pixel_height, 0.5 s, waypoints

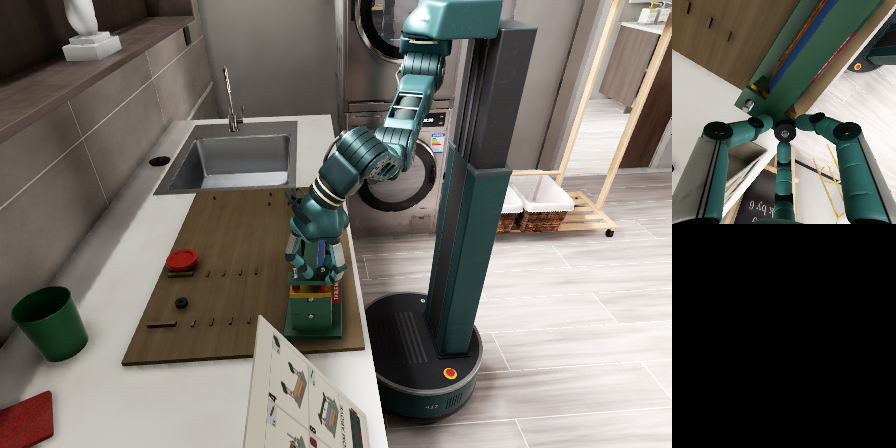R -35 495 582, 0 100 0, 99 0 13, 32, tips 0 -24 152, 21 12 152, -21 12 152. Base. Camera 672, -1 56 83, 100 2 0

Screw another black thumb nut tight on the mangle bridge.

R321269177500412499501t500500500i500500500m500500500 B500500500
